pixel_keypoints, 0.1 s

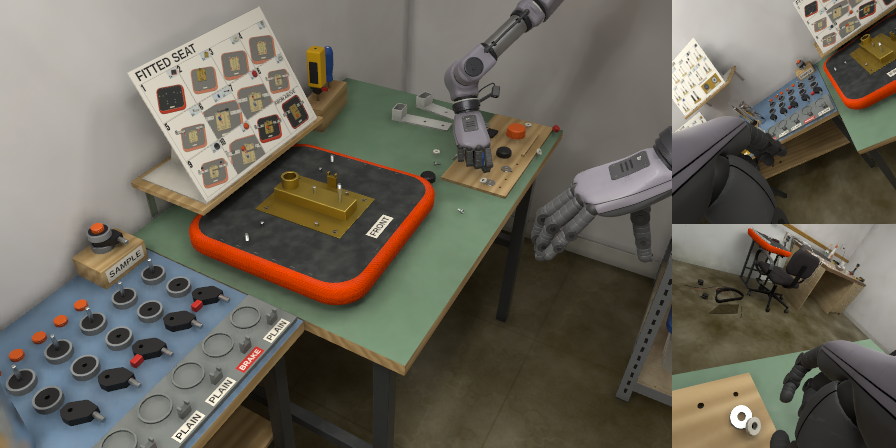R 348 -138 1527, 13 78 61, 8 60 -79, 14, tips 16 26 109, 23 67 109, 5 44 74, -11 40 66, -27 38 59. L 308 26 750, 1 84 55, 97 13 -22, 96, tips 15 12 123, 26 -105 124, 5 -106 125, -16 -106 122, -40 -102 103. Base. Camera 893, -3 -79 -62

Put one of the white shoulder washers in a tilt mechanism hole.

R635352501638410499639419503t500500500i500500500m500500500r500500500l500499500 Lt500500500i500500500m500500500l500500500
